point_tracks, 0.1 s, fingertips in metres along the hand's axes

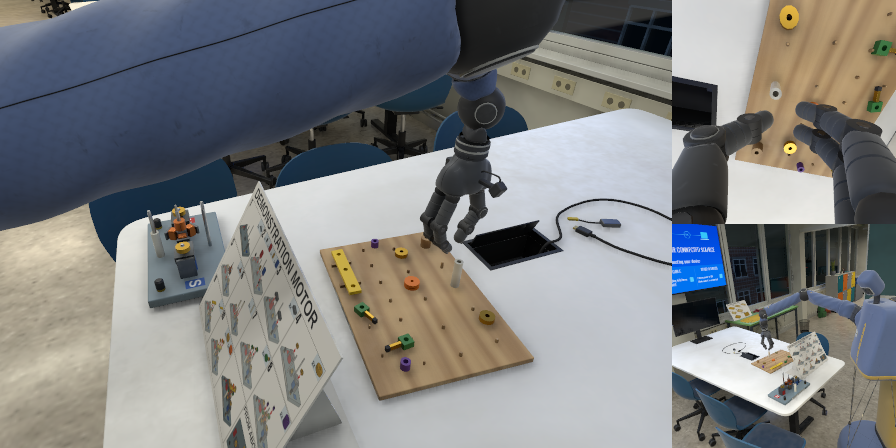R 230 26 893, -5 85 53, -87 22 -44, 25, tips 0 -24 176, 15 23 178, -15 23 178. Base. Camera 650, -1 -83 -56
0: (462.7, 182.1, 0.830)
1: (458.7, 233.3, 0.903)
2: (441.8, 238.5, 0.883)
3 thumb: (0.000, -0.024, 0.176)
4 index: (0.015, 0.023, 0.178)
5 middle: (-0.015, 0.023, 0.178)
base: (0.000, 0.000, 0.000)

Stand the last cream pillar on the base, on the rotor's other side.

0: (472.5, 189.7, 0.828)
1: (468.1, 240.1, 0.902)
2: (451.8, 246.2, 0.881)
5 middle: (-0.015, 0.024, 0.178)
